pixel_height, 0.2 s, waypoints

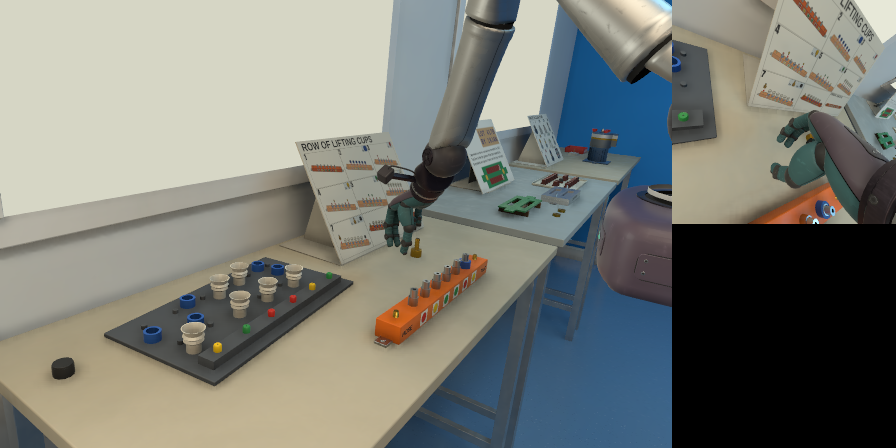R 154 336 974, 0 100 -1, -31 1 95, 33, tips 15 23 124, 24 71 126, 6 71 126, -10 41 64, -21 39 59. Base. Camera 418, 2 29 96, 100 -6 0

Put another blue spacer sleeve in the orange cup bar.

R366244078501497501499t500500500i500499500m500500500r500500501l500500501 B500500500
